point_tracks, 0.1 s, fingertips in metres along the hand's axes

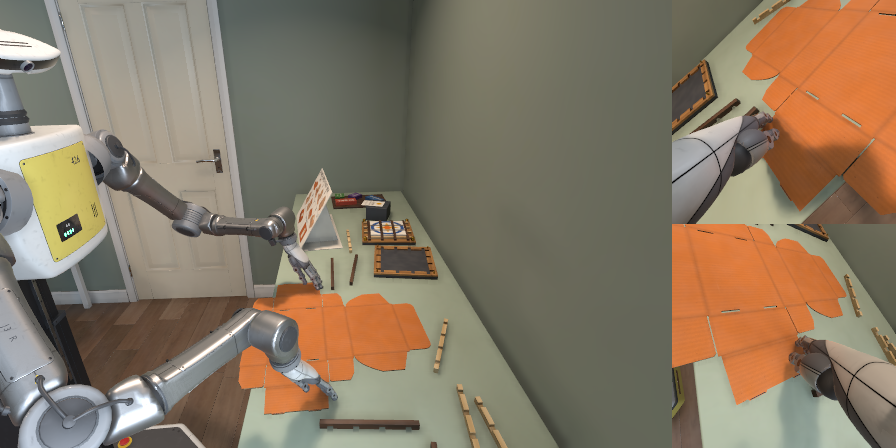R -108 418 844, -27 95 13, 72 11 69, 39, tips 30 105 101, 29 155 104, 4 166 111, -19 156 105. L -168 204 1343, -39 83 41, -91 -40 -6, 40, tips 30 -105 101, 29 -154 104, 4 -166 110, -19 -157 105. Base. Camera 1524, -2 -92 -39
0: (301.1, 358.7, 0.828)
1: (276.9, 409.5, 0.824)
2: (297.8, 403.3, 0.864)
3 thumb: (0.030, 0.105, 0.101)
4 index: (0.029, 0.155, 0.104)
5 middle: (0.004, 0.166, 0.111)
6 ring: (-0.019, 0.156, 0.105)
10: (300.3, 253.1, 1.294)
11: (281.0, 276.1, 1.341)
12: (296.1, 282.6, 1.345)
13 thumb: (0.030, -0.105, 0.101)
14 index: (0.029, -0.154, 0.104)
15 middle: (0.004, -0.166, 0.110)
16 ring: (-0.019, -0.157, 0.105)
base: (0.000, 0.000, 0.000)

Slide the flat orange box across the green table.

0: (287.0, 360.5, 0.826)
1: (261.2, 410.2, 0.823)
2: (283.1, 405.3, 0.861)
3 thumb: (0.031, 0.104, 0.102)
4 index: (0.029, 0.156, 0.104)
5 middle: (0.006, 0.167, 0.108)
6 ring: (-0.020, 0.157, 0.105)
10: (298.9, 253.5, 1.293)
11: (279.9, 275.8, 1.343)
12: (294.6, 282.8, 1.344)
13 thumb: (0.031, -0.105, 0.102)
14 index: (0.029, -0.155, 0.104)
15 middle: (0.005, -0.165, 0.111)
